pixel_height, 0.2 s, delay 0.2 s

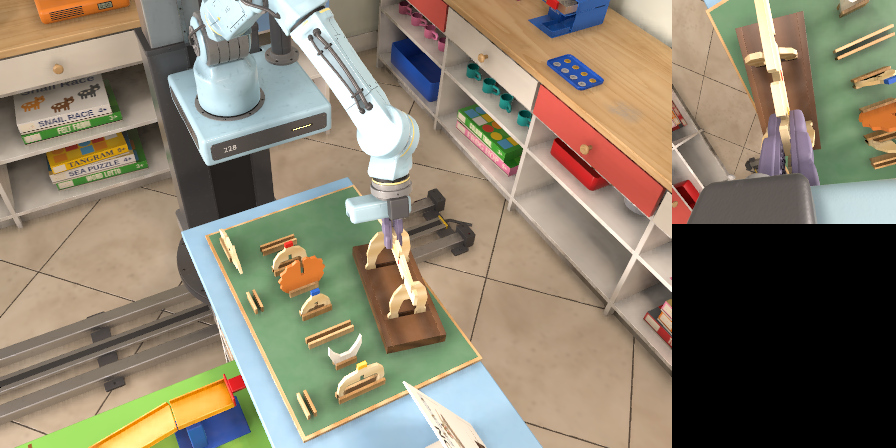R 102 852 756, 9 93 -37, -97 0 -25, 5. Camera 1021, 0 73 68, 100 0 0

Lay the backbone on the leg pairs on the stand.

R400236164499501499495
